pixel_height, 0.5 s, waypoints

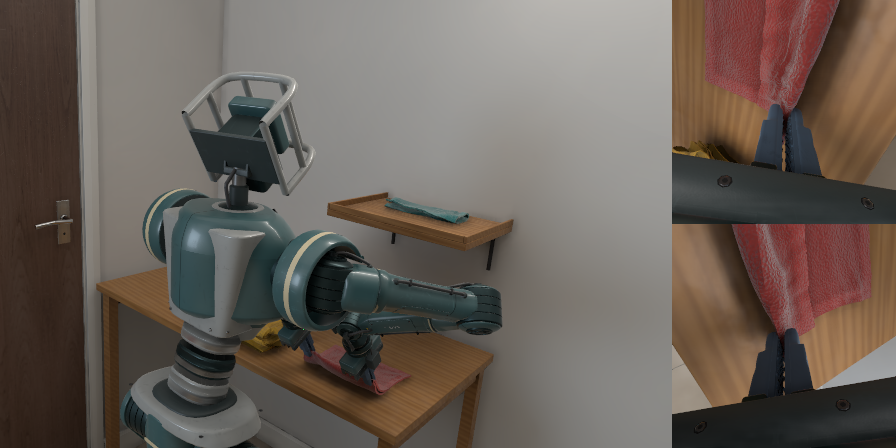R 142 697 1243, 30 87 39, 54 -50 68, 4. L -13 697 1370, 31 86 40, -54 51 -67, 5. Base. Camera 754, 2 24 97, 100 -8 0

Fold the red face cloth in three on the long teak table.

R360391033494500505496 L300361031494500505499 B500500500
